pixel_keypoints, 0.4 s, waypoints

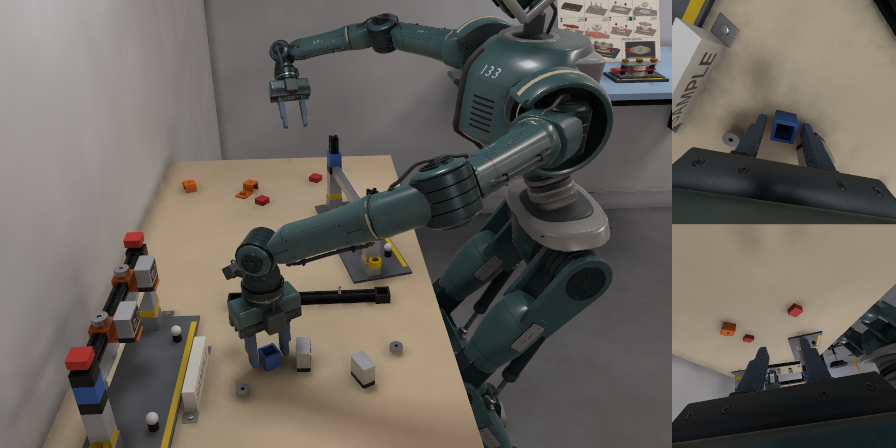R -113 -282 1650, 18 97 -16, 96 -14 23, 44. L -115 222 1023, 1 86 51, 85 -28 45, 47. Base. Camera 734, -1 -86 -51

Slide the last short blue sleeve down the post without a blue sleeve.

R451288500 L428608500440686492426696509
